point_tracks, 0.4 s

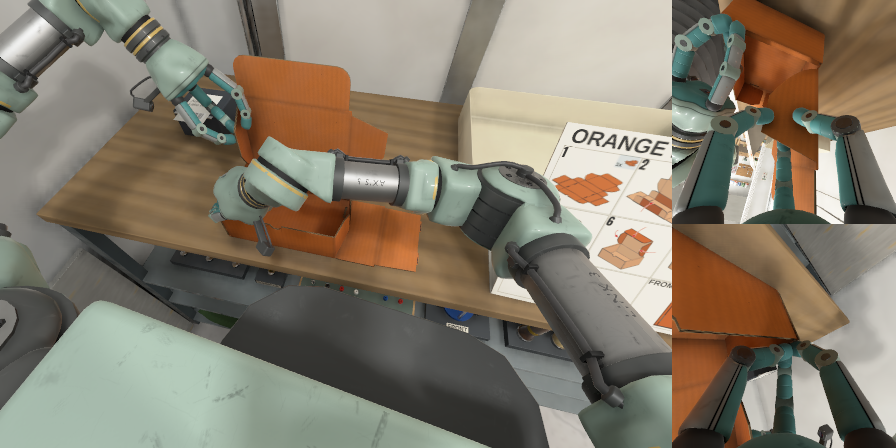R -206 -33 558, -60 12 79, -79 -24 -56, 1, tips 0 3 140, 3 11 148, -10 7 149. L -179 -170 528, 56 57 60, -47 -38 80, 26, tips 0 21 146, 18 -12 146, -18 -10 147. Base. Head 19 55. Camera 1364, 0 -57 -82
0: (248.5, 192.5, 0.463)
1: (230.7, 207.0, 0.564)
2: (219.3, 203.8, 0.552)
3: (0.000, 0.003, 0.140)
4: (0.003, 0.011, 0.148)
5: (-0.010, 0.007, 0.149)
10: (173.9, 67.2, 0.456)
11: (231.2, 125.8, 0.546)
12: (236.4, 128.9, 0.510)
13: (0.000, 0.021, 0.146)
14: (0.018, -0.012, 0.146)
15: (-0.018, -0.010, 0.147)
base: (0.000, 0.000, 0.000)
head: (0.325, 0.966)

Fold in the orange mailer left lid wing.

0: (249.7, 195.1, 0.470)
1: (232.5, 209.5, 0.571)
2: (222.0, 206.6, 0.560)
3: (0.000, -0.002, 0.144)
4: (-0.004, -0.002, 0.141)
5: (0.004, -0.002, 0.142)
10: (166.1, 64.3, 0.455)
11: (227.4, 121.0, 0.544)
12: (226.3, 129.5, 0.509)
13: (0.000, 0.021, 0.147)
14: (0.018, -0.011, 0.147)
15: (-0.018, -0.011, 0.147)
